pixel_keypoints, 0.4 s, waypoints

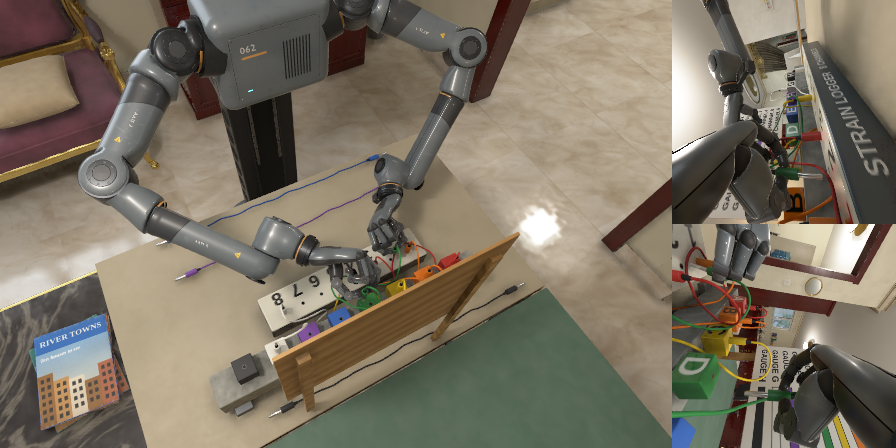R 63 143 887, 48 87 -5, 86 -49 -13, 1, tips 16 33 108, 25 55 109, 6 45 63, -14 44 56. L 145 68 1070, 45 89 -10, 72 -29 64, 0, tips 13 -34 107, 25 -54 109, 6 -45 63, -14 -43 56. Base. Camera 1896, 3 -52 -86

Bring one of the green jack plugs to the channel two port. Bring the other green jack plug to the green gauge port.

R501526499526606499533601500t503512495i499489493m500500499r500500500 L539474502562539502556543496t505488495i499511493m500500500r500500500 B500500500
